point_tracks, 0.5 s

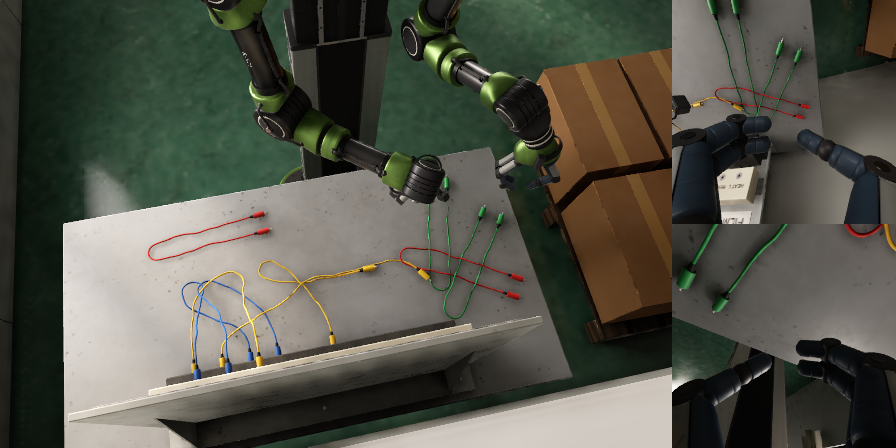R 175 -97 1330, -24 19 95, -64 71 -30, 24, tips 0 -21 130, 12 20 130, -12 20 131. L 409 -82 1170, -5 60 80, 99 15 -5, 25, tips 0 22 129, 12 -20 130, -12 -20 130. Base. Camera 2153, 0 -38 -93
0: (422.7, 171.5, 1.215)
1: (409.0, 178.9, 1.336)
2: (398.7, 190.7, 1.323)
3: (0.000, -0.021, 0.130)
4: (0.012, 0.020, 0.130)
5: (-0.012, 0.020, 0.131)
10: (537.5, 147.8, 1.075)
11: (528.4, 187.7, 1.169)
12: (508.2, 184.7, 1.171)
13: (0.000, 0.022, 0.129)
14: (0.012, -0.020, 0.130)
15: (-0.012, -0.020, 0.130)
base: (0.000, 0.000, 0.000)

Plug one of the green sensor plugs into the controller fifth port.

0: (429.0, 168.2, 1.230)
1: (422.9, 176.6, 1.352)
2: (407.9, 183.2, 1.345)
3: (0.000, -0.021, 0.129)
10: (537.3, 147.7, 1.074)
11: (528.2, 187.6, 1.169)
12: (508.1, 184.7, 1.171)
13: (0.000, 0.022, 0.130)
14: (0.012, -0.021, 0.130)
15: (-0.012, -0.021, 0.131)
